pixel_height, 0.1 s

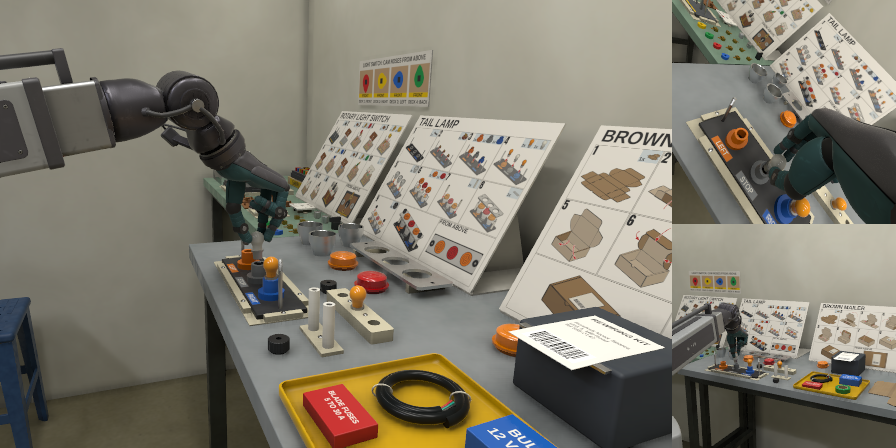R -116 196 755, 2 100 2, 74 -3 68, 15, tips 16 30 122, 23 61 122, 6 61 123, -8 29 64, -17 31 56. Base. Camera 282, 1 23 97, 100 -3 0

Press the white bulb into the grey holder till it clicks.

R256231088500500500485t501509497i499495499m500497499r500500499l500500501 B500500500
